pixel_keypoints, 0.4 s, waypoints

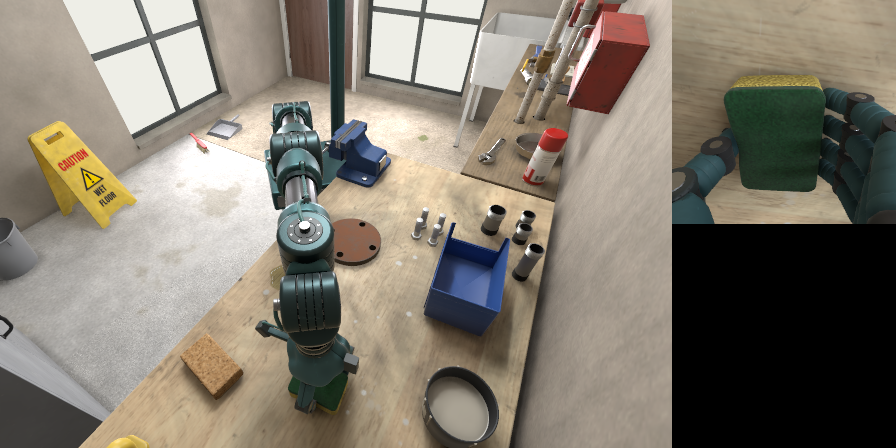R -29 285 599, 2 74 67, 37 -63 68, 59, tips 0 -42 145, 35 35 147, 12 35 147, -12 35 147, -35 35 147. Camera 650, -1 -70 -71

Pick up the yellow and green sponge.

R479684500476757511490710490t500512498i500495499m500495499r500495499l500494499
